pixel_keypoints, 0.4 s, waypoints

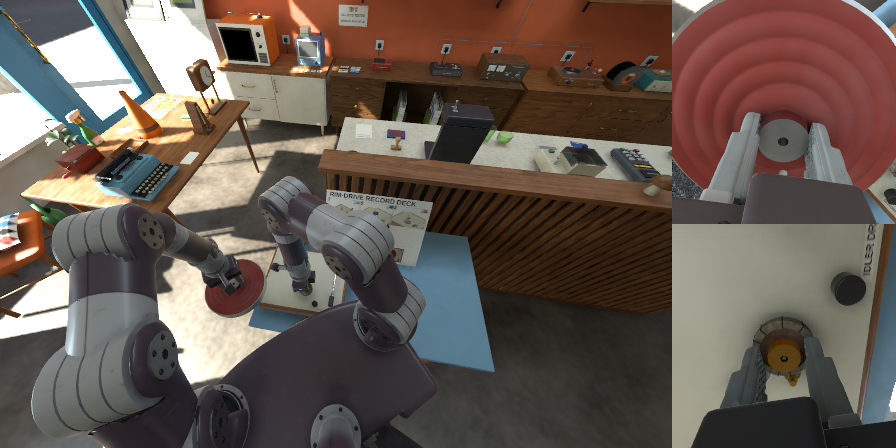R -117 237 845, 0 59 81, -3 81 -59, 33. L -345 200 755, -1 58 81, 87 -40 29, 38. Base. Camera 922, 0 -58 -81

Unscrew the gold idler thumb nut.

R464573500469585494467598506 L382564498404582496390592500 B500500500
